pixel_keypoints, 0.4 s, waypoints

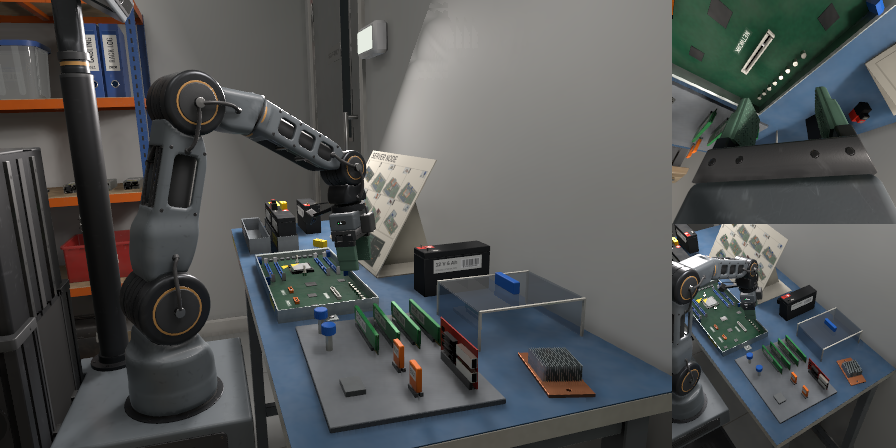R 41 73 1003, 14 98 16, 37 -20 91, 70. Base. Camera 362, -3 -98 -21

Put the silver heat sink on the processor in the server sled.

R545470413555572414548552428
